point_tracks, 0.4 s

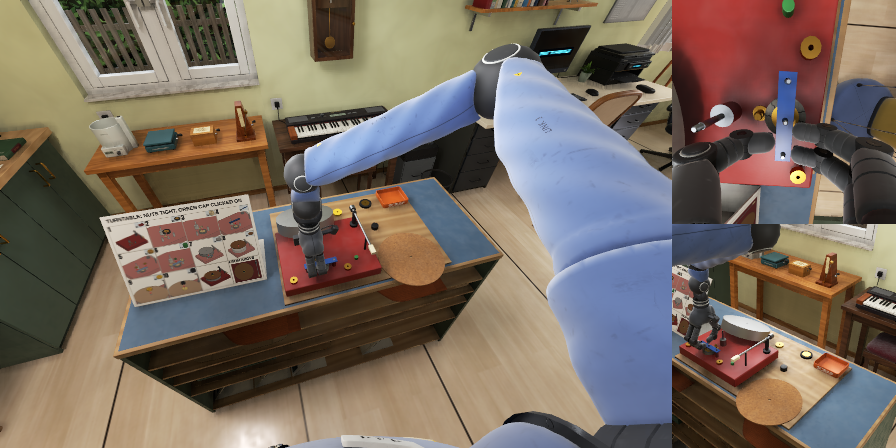R -73 133 886, 1 69 72, 28 69 -66, 19, tips 0 -22 159, 15 19 160, -15 19 160. Base. Head -7 46. Camera 1675, 0 -69 -72
0: (309.9, 240.0, 0.799)
1: (311.3, 259.0, 0.898)
2: (314.0, 268.4, 0.873)
3: (0.000, -0.022, 0.159)
4: (0.015, 0.019, 0.160)
5: (-0.015, 0.019, 0.160)
base: (0.000, 0.000, 0.000)
head: (-0.118, 0.799)

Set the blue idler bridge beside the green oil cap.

0: (310.0, 239.9, 0.799)
1: (312.0, 261.2, 0.892)
2: (313.4, 266.1, 0.879)
3: (0.000, -0.017, 0.159)
4: (0.015, 0.016, 0.160)
5: (-0.015, 0.015, 0.160)
